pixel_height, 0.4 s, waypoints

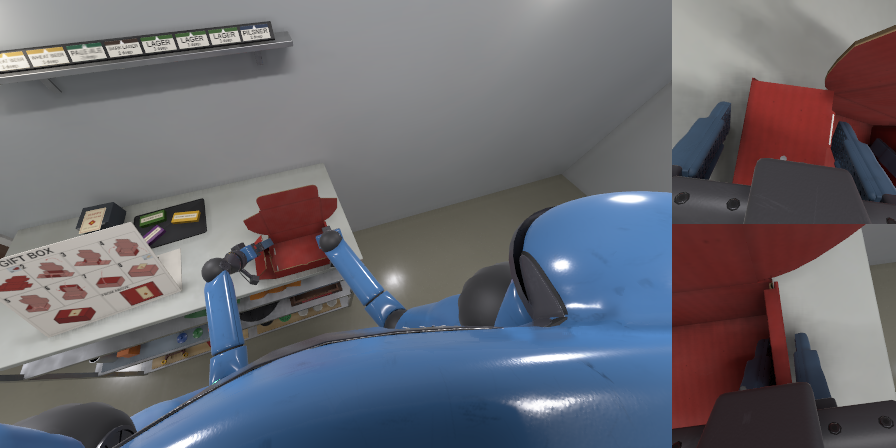R -31 819 458, -7 83 56, 94 -13 30, 21. L -294 775 379, 22 71 66, 83 -50 26, 94. Base. Head -17 58. Camera 846, 0 85 53, 100 0 0

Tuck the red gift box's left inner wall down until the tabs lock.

R328237015503501500500 L263246071500500500500 B500500500
